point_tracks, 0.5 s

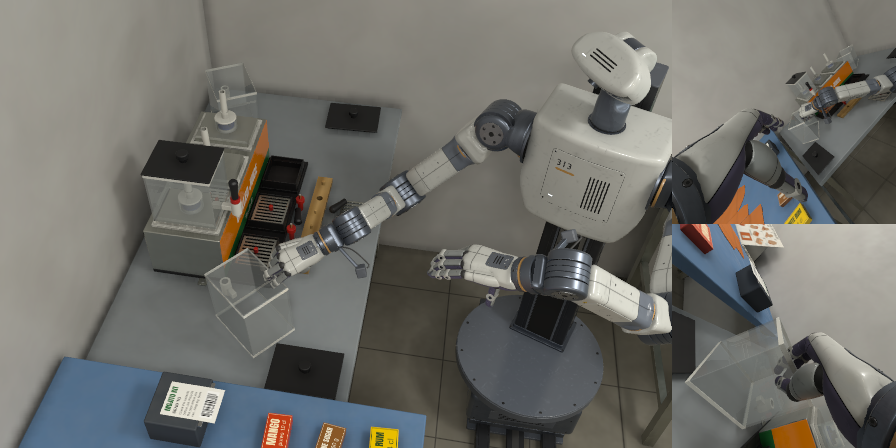R -142 132 1725, -62 49 61, -61 18 -77, 0, tips 14 39 124, 23 53 124, 3 53 125, -11 43 56, -22 42 51. L 237 107 1368, -31 50 81, 80 60 -7, 96, tips 15 12 123, 21 -106 124, 4 -106 125, -13 -107 122, -28 -104 102. Base. Camera 1527, 1 -68 -73
0: (304.8, 255.8, 1.652)
1: (276.9, 278.7, 1.733)
2: (271.0, 280.8, 1.717)
3: (0.014, 0.039, 0.124)
4: (0.023, 0.053, 0.124)
5: (0.003, 0.053, 0.125)
6: (-0.011, 0.043, 0.056)
7: (-0.022, 0.042, 0.051)
10: (495.3, 250.4, 1.271)
11: (489.2, 300.3, 1.364)
12: (438.4, 262.1, 1.372)
13: (0.015, 0.012, 0.123)
14: (0.021, -0.106, 0.124)
15: (0.004, -0.106, 0.125)
16: (-0.013, -0.107, 0.122)
17: (-0.028, -0.104, 0.102)
base: (0.000, 0.000, 0.000)

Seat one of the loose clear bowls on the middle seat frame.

0: (295.2, 276.7, 1.615)
1: (271.4, 289.8, 1.712)
2: (263.9, 290.1, 1.700)
3: (0.016, 0.058, 0.117)
4: (0.022, 0.048, 0.122)
5: (0.005, 0.041, 0.119)
6: (-0.011, 0.043, 0.055)
10: (495.8, 250.3, 1.271)
11: (489.5, 300.1, 1.364)
12: (438.7, 261.9, 1.372)
